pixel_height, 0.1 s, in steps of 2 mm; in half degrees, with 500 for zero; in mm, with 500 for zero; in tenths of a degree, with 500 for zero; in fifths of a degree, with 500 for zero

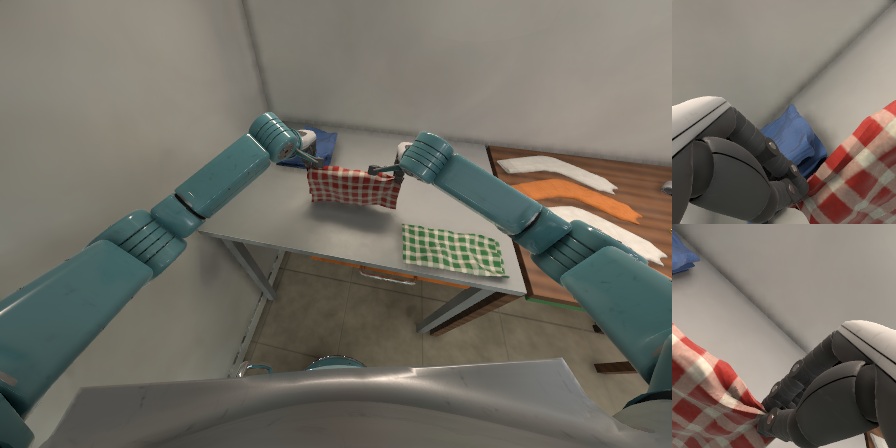R 169 418 461, 4 98 20, 20 -21 96, 0, tips 16 38 125, 21 52 126, 7 53 126. L -73 419 513, 4 98 20, -21 20 -96, 0, tips 13 -47 122, 21 -47 124, 4 -48 124. Base. Head -3 54. Camera 1396, 0 81 58, 100 0 0

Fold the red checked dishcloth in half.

R397178483501500499500t505542477i497473485m497485492 L309166484501500500501t507469481i497522487m501512493
